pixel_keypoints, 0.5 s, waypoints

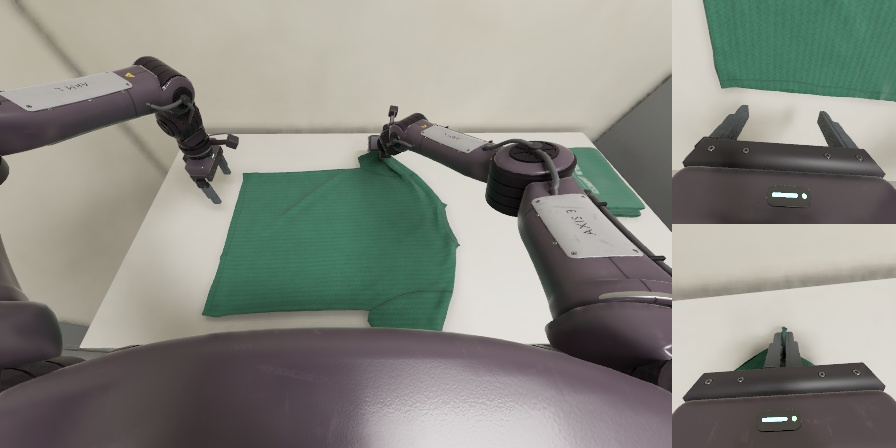R 160 -282 836, 0 -25 97, 100 0 0, 4. L -331 -113 667, 0 53 85, 0 85 -53, 100. Base. Head 0 58. Camera 600, 0 -53 -85

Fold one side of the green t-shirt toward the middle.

R551388481542392483545392483 L366391503380465503390417503 B528500498
